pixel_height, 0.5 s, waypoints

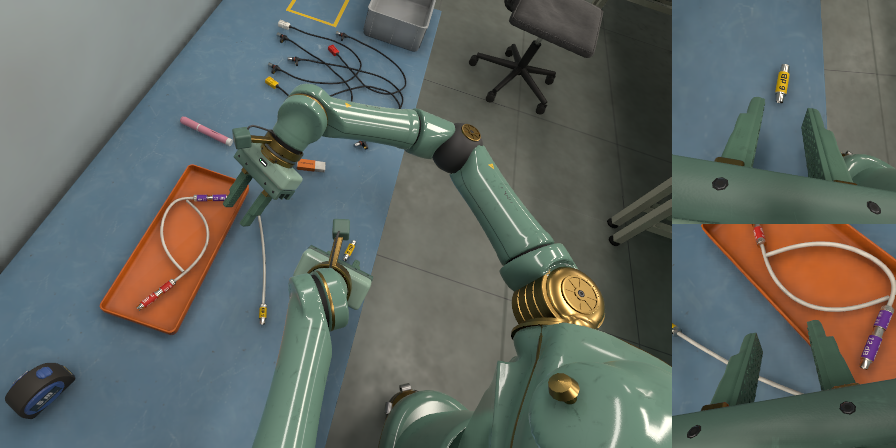R -71 629 375, -48 74 -47, -68 2 73, 40. L 119 641 296, 30 72 62, 90 0 -44, 33. Camera 706, 14 86 50, 99 -16 0

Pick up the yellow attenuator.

R239209078500500500500 L348250017500499501494
